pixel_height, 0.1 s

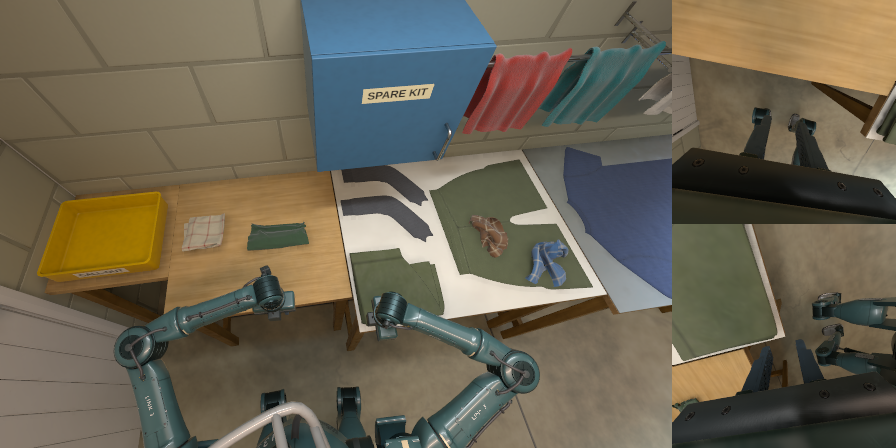R 148 927 178, 0 100 1, 10 1 -99, 33. L -152 931 216, -1 100 -1, 99 1 10, 35. Base. Camera 1080, 2 87 49, 100 -2 0

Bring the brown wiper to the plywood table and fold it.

R378324153 L278310149 B500479500
